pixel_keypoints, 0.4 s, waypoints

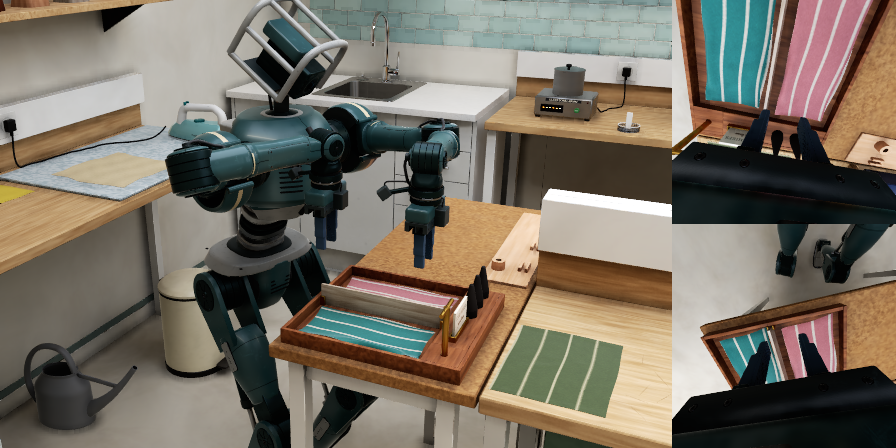R -21 33 1611, 0 93 36, 42 -33 85, 40. L 177 68 1525, 0 93 36, 43 -33 84, 40. Base. Camera 1642, 0 -93 -36

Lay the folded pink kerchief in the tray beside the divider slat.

R485434500479521500491506500 L583457500585532501576548501 B500500500
